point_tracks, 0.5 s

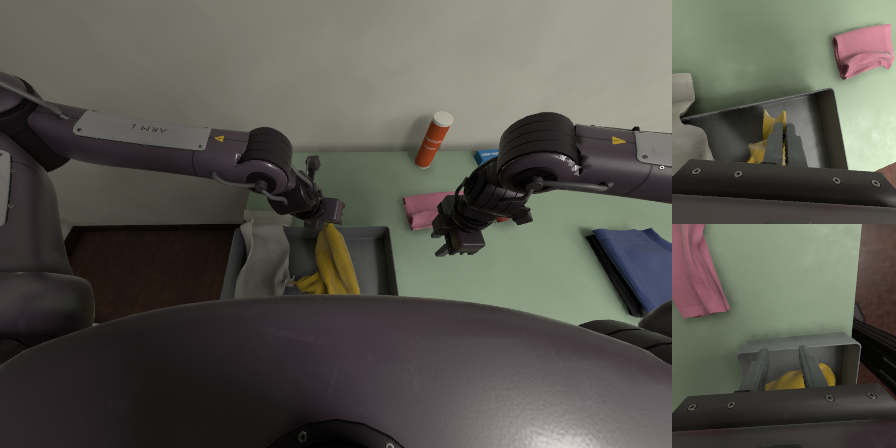R 241 46 524, 0 47 88, 1 88 -47, 36. L -12 -15 579, 31 18 93, 93 14 -34, 3. Base. Head 0 62. Camera 737, 0 -47 -88
0: (464.4, 217.5, 0.418)
1: (435.5, 231.7, 0.537)
2: (440.8, 253.8, 0.511)
10: (311.5, 205.5, 0.467)
11: (334.6, 218.0, 0.575)
12: (326.2, 216.8, 0.583)
base: (0.000, 0.000, 0.000)
head: (0.001, 1.082)

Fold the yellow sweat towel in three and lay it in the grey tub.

0: (464.4, 217.5, 0.418)
1: (435.5, 231.7, 0.538)
2: (440.8, 253.8, 0.512)
10: (299.5, 187.5, 0.417)
11: (331.7, 203.0, 0.520)
12: (324.2, 202.2, 0.529)
